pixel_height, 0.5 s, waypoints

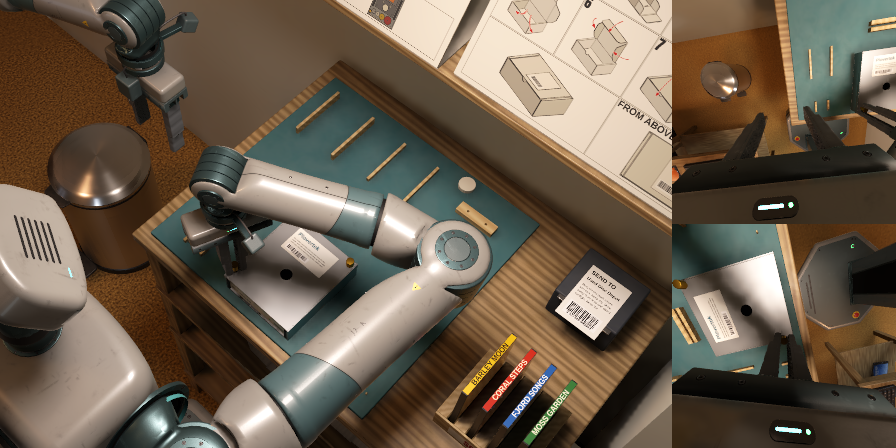R -129 1255 662, 0 100 0, -91 1 -42, 12. L -256 1146 853, 0 100 0, 75 0 -67, 72. Base. Camera 1331, 3 86 51, 100 -3 0

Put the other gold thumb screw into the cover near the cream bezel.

R234264071500500500488 L158128185
